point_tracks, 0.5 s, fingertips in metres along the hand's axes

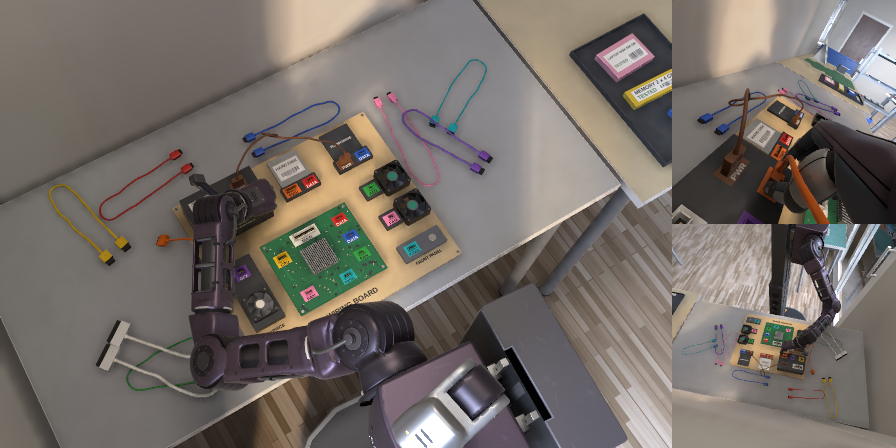R -163 -51 1638, -15 15 98, 84 -50 20, 8, tips 15 26 104, 12 56 105, 5 38 53, -8 36 46, -19 35 42. Base. Camera 1583, 3 -40 -92
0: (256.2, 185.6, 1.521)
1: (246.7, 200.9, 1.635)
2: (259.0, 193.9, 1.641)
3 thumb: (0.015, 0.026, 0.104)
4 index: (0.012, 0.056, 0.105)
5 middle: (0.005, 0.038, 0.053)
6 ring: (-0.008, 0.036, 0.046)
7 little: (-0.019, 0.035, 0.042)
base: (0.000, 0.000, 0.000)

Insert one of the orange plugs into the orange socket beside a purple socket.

0: (256.9, 182.7, 1.506)
1: (248.9, 197.7, 1.621)
2: (258.2, 192.4, 1.625)
3 thumb: (0.013, 0.022, 0.103)
4 index: (0.013, 0.057, 0.104)
5 middle: (0.005, 0.037, 0.058)
6 ring: (-0.008, 0.034, 0.053)
7 little: (-0.018, 0.033, 0.047)
